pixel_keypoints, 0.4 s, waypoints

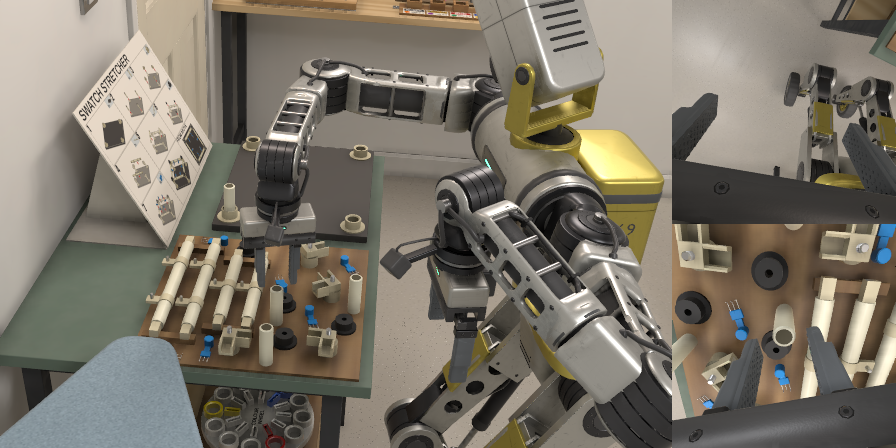R -94 84 1400, -5 85 53, -97 8 -21, 40. L 139 145 1095, -5 85 53, -11 -53 84, 110. Base. Camera 920, 5 -85 -53

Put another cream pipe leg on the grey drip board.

R441515518458605517422609517 L621554500
